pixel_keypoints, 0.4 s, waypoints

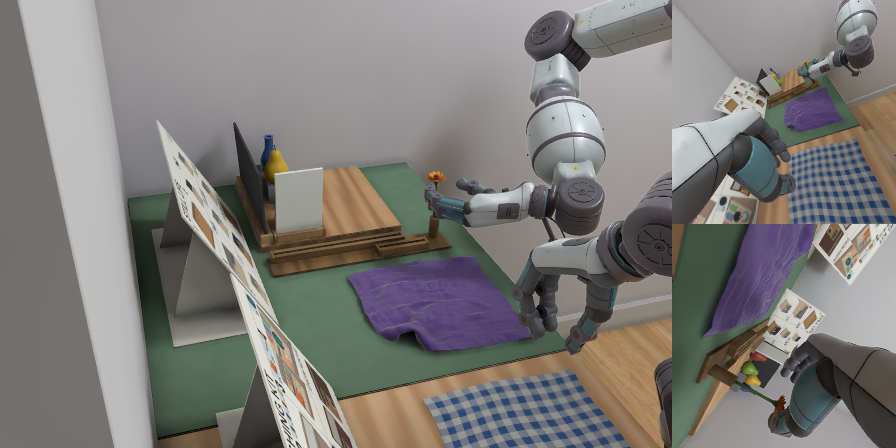R 225 -65 1419, -57 -39 72, -82 30 -49, 62, tips 21 17 153, 30 99 155, 5 99 154. L 282 133 897, -1 86 51, 56 43 -71, 23, tips 22 -36 154, 30 -80 155, 6 -80 154. Base. Camera 807, 1 -86 -51

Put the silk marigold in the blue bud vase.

R658503509629459507599476508t500499500i500500500 L738536501736671499706641502t500500500 B500500500
